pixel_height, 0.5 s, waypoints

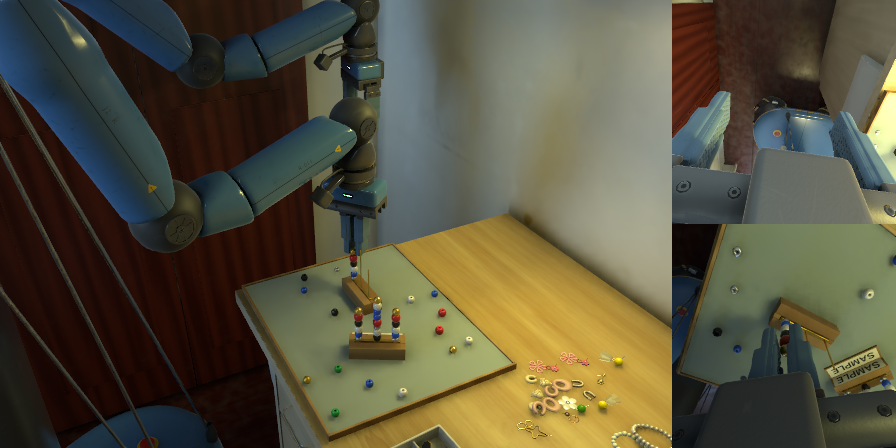R 16 596 927, 0 100 0, 90 0 -44, 11. L 37 498 1265, 0 100 0, 37 0 -93, 94. Base. Camera 695, -1 51 86, 100 3 0

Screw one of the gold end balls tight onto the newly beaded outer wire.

R355244098501500500515 L360116197
